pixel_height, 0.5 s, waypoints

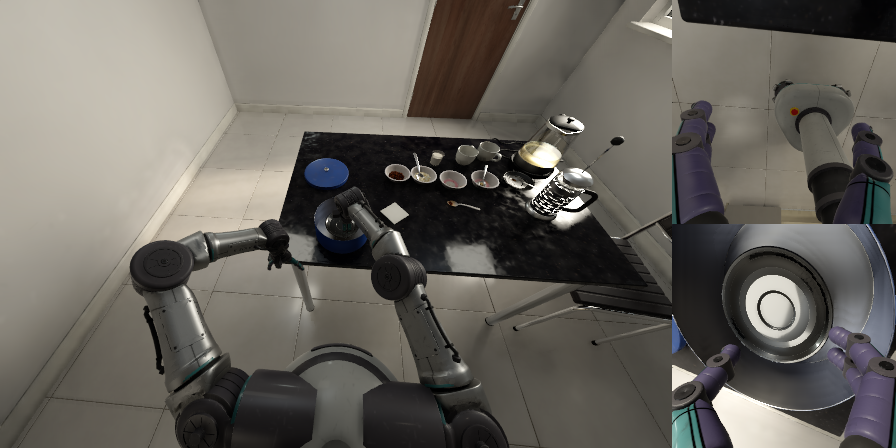R 28 584 448, -4 93 36, 10 36 -93, 56, tips 0 -34 96, 8 33 97, -8 33 97. L -153 629 306, 0 100 0, 100 0 -8, 83, tips 0 50 96, 8 -49 97, -8 -49 97. Camera 694, 0 80 60, 100 0 0

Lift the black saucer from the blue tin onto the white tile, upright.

R343229057500498501501t500500500i500501500m500501500
